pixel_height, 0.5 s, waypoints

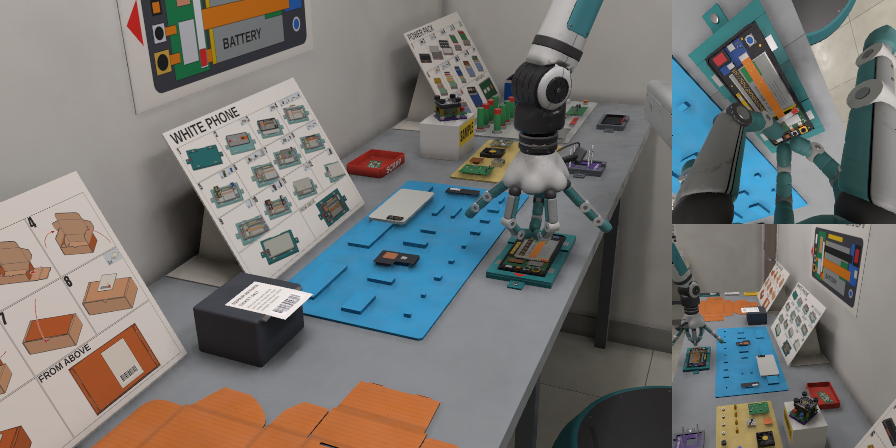R 298 515 1110, 0 100 0, -38 0 -93, 14, tips 0 -15 133, 111 -36 131, 9 12 133, -8 12 133, -113 -37 129. Base. Camera 576, -2 39 92, 100 6 0

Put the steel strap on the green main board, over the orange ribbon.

R530259017498498500500t500499500i503499497m500500500r499500500l500500501 B500500500
